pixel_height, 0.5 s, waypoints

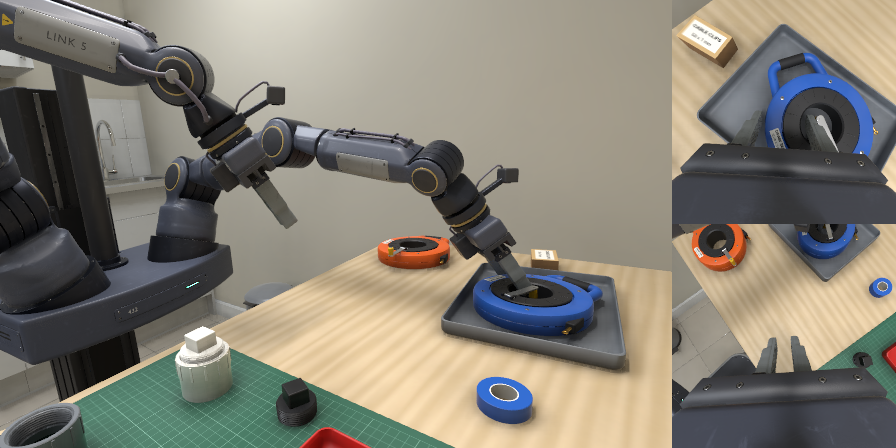R -81 106 547, 47 86 19, 36 1 -93, 19. L 273 240 591, 55 83 -1, 2 -3 -100, 62. Camera 277, -1 22 98, 100 6 0

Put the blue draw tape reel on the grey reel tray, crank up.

R284216171 L497230114502501499500
